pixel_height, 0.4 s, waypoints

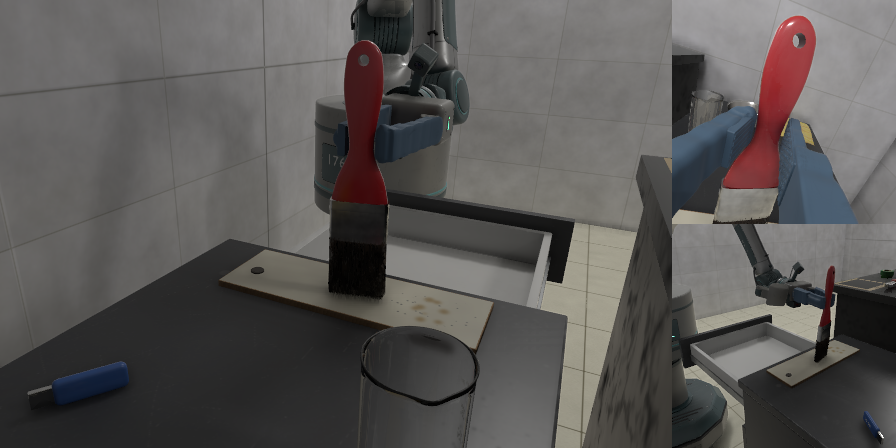R 18 108 517, -50 5 -87, -87 -2 50, 27. Camera 293, 1 36 93, 100 -3 0

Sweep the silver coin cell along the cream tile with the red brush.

R354126186501500500485
